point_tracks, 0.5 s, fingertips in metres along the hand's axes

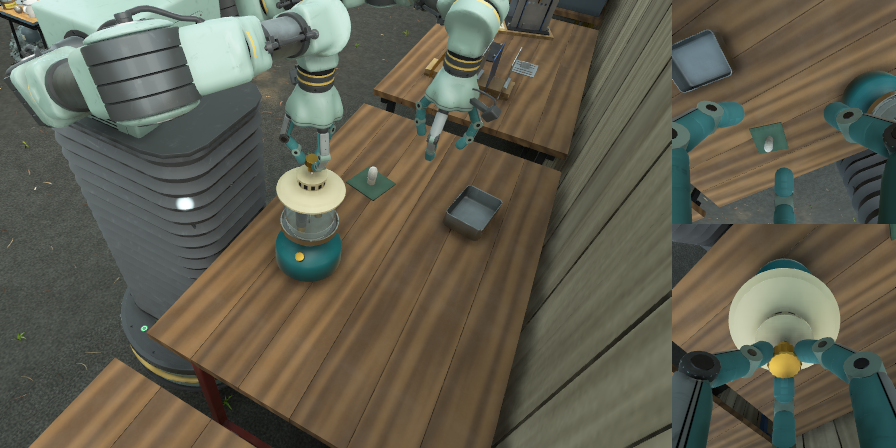R -44 -121 790, -7 68 73, 99 13 -2, 22, tips 0 -18 146, 16 9 147, -17 10 146. L 197 -160 833, -8 67 73, -46 63 -63, 73, tips 0 44 146, 39 -22 146, -39 -22 147. Base. Camera 790, 7 -68 -73
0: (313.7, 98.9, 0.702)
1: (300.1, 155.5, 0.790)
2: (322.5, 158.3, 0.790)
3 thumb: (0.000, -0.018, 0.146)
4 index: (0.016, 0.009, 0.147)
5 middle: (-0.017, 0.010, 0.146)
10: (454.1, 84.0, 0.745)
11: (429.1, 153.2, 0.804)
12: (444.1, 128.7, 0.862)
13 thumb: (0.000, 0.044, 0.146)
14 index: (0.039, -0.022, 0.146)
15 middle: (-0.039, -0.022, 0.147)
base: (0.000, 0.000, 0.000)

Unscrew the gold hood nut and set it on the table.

0: (313.3, 85.0, 0.681)
1: (303.6, 145.3, 0.769)
2: (318.3, 147.1, 0.769)
3 thumb: (0.000, -0.008, 0.142)
4 index: (0.002, 0.002, 0.140)
5 middle: (-0.005, 0.003, 0.140)
10: (453.4, 83.9, 0.743)
11: (428.3, 153.3, 0.802)
12: (443.4, 128.7, 0.861)
13 thumb: (0.000, 0.045, 0.146)
15 middle: (-0.039, -0.022, 0.146)
